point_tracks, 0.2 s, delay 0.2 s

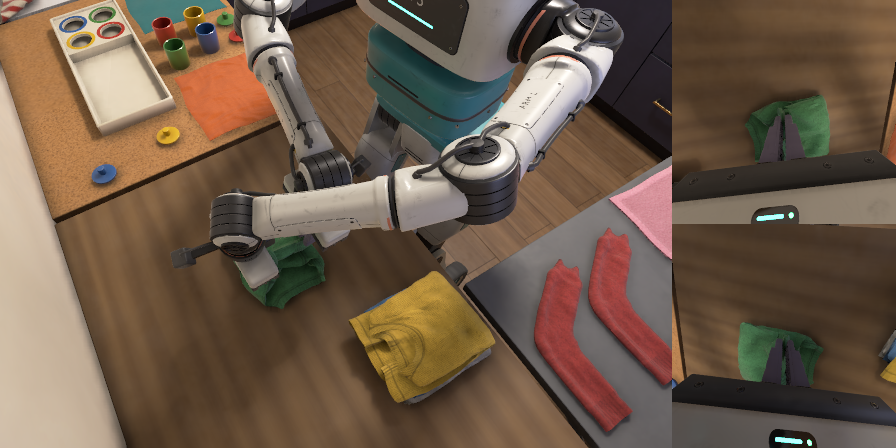R -54 22 847, -15 34 93, 53 82 -21, 7. L -153 77 814, -10 31 95, -53 -82 21, 6. Base. Camera 808, -1 -51 -86
0: (313.2, 212.1, 0.736)
1: (302.7, 228.7, 0.850)
2: (310.1, 240.7, 0.844)
10: (245.0, 248.4, 0.700)
11: (247.7, 259.3, 0.817)
12: (254.8, 271.2, 0.811)
base: (0.000, 0.000, 0.000)

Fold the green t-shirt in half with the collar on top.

0: (315.9, 220.7, 0.749)
1: (305.1, 236.2, 0.863)
2: (312.5, 248.2, 0.857)
10: (249.0, 257.1, 0.714)
11: (251.2, 267.0, 0.830)
12: (257.8, 278.1, 0.824)
base: (0.000, 0.000, 0.001)
